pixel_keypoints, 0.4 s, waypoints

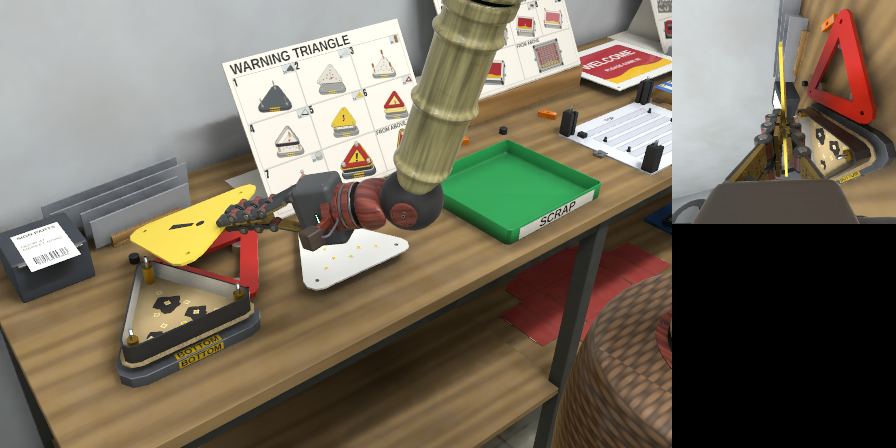R -148 -6 1013, -88 10 46, 32 83 45, 3. Base. Camera 709, -1 -83 -55

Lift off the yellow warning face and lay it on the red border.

R494411599418433557422449556 B500500500
